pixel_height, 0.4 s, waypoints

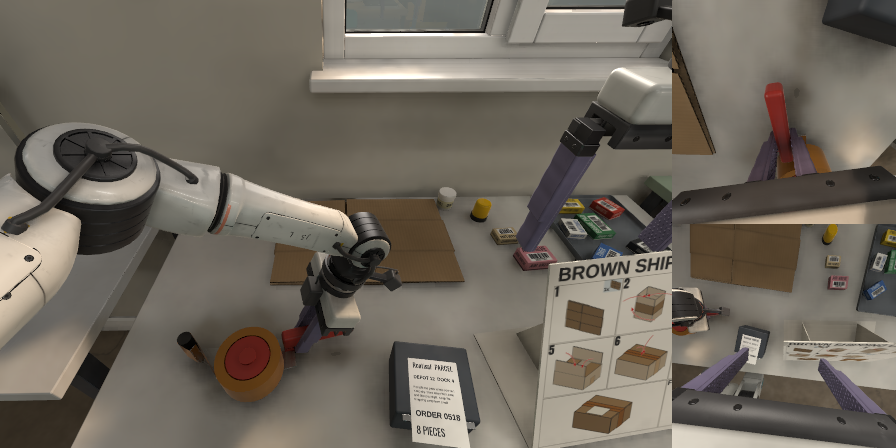R 279 240 238, 0 100 0, 100 0 0, 128. L -63 546 276, -40 91 -10, 25 0 -97, 22. Base. Head 0 43. Camera 575, 0 68 73, 100 0 0

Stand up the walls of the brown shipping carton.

R592236336 L286328068499455501478 B500500500
